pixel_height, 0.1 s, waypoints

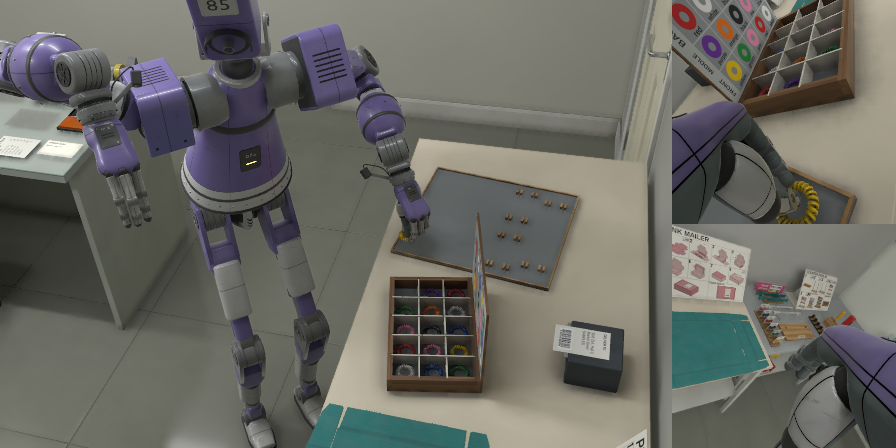R -388 826 1081, 0 100 0, 43 0 -90, 96, tips 15 -12 123, 21 106 124, 4 106 125, -13 107 122. L 113 1345 1550, 0 100 0, -49 0 87, 0, tips 15 -37 124, 16 -56 125, 7 -44 69, -10 -41 61. Base. Camera 1397, -4 64 77, 100 6 0

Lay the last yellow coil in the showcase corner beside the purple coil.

R133196571500500500500 L410234073491495496500t500498499i500502499m500500500r500500501 B500500499
